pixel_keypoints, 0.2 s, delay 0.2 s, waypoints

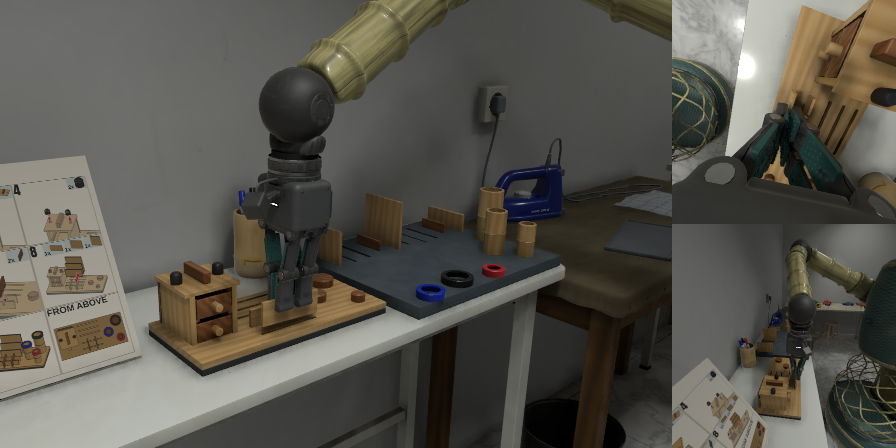R -57 86 827, -5 96 26, -65 -23 73, 3. Camera 377, 2 -96 -28

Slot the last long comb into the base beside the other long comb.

R458471509458613509449606505
